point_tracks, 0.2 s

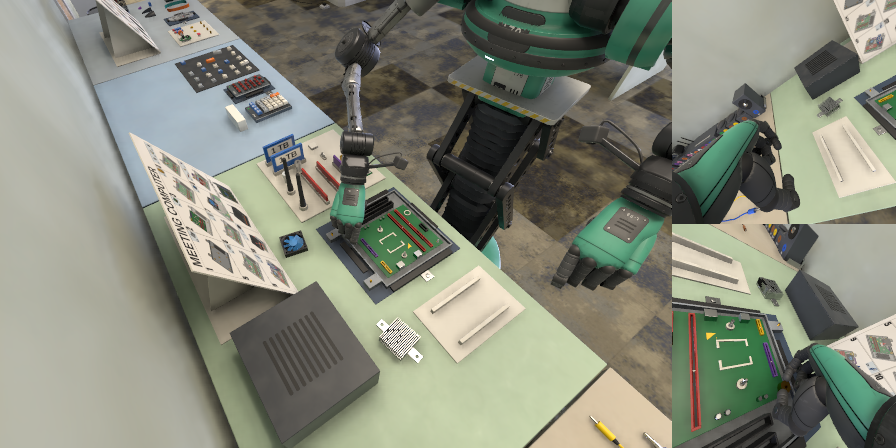R 49 26 850, 5 62 78, -21 77 -60, 5, tips 17 32 107, 18 60 108, 7 44 67, -10 40 59, -21 40 54. L 361 74 540, 4 61 79, 74 -55 39, 24, tips 17 -20 107, 16 -74 108, 6 -44 74, -10 -40 66, -21 -39 59. Base. Camera 703, -5 -61 -79
0: (354.5, 200.8, 0.756)
1: (355.6, 229.6, 0.857)
2: (353.9, 237.5, 0.843)
3: (0.017, 0.032, 0.107)
4: (0.018, 0.060, 0.108)
5: (0.007, 0.044, 0.067)
6: (-0.010, 0.040, 0.059)
7: (-0.021, 0.040, 0.054)
10: (610.2, 223.3, 0.445)
11: (571.8, 261.8, 0.549)
12: (558.3, 278.9, 0.531)
13: (0.017, -0.020, 0.107)
14: (0.016, -0.074, 0.108)
15: (0.006, -0.044, 0.074)
16: (-0.010, -0.040, 0.066)
17: (-0.021, -0.039, 0.059)
base: (0.000, 0.000, 0.000)

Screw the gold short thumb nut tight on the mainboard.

0: (354.3, 201.1, 0.757)
1: (355.3, 230.5, 0.857)
2: (353.9, 236.9, 0.845)
3: (0.019, 0.044, 0.101)
4: (0.020, 0.047, 0.101)
5: (0.007, 0.044, 0.064)
6: (-0.010, 0.041, 0.057)
7: (-0.021, 0.040, 0.052)
10: (610.1, 223.3, 0.445)
11: (571.8, 261.7, 0.549)
12: (558.2, 279.0, 0.531)
13: (0.017, -0.019, 0.107)
